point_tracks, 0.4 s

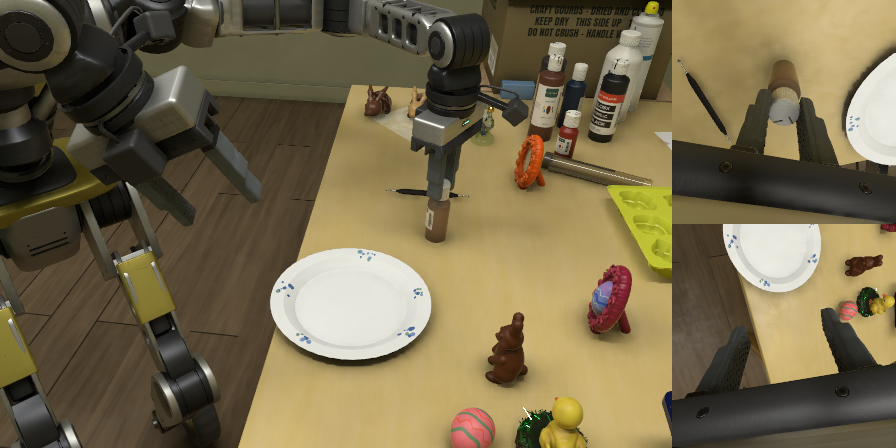R -111 -23 540, 46 57 68, 89 -28 -37, 65. L 151 -55 841, 0 81 59, -63 46 -63, 24. Camera 541, 0 -81 -59
0: (122.7, 106.2, 0.459)
1: (178.2, 211.6, 0.556)
2: (253.1, 184.4, 0.524)
10: (449.6, 107.2, 0.771)
11: (432.1, 191.0, 0.828)
12: (448.1, 178.3, 0.855)

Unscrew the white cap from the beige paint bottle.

0: (124.9, 114.8, 0.461)
1: (182.3, 216.0, 0.559)
2: (255.8, 190.7, 0.525)
10: (450.4, 99.7, 0.764)
11: (434.6, 183.3, 0.824)
12: (447.0, 173.5, 0.845)
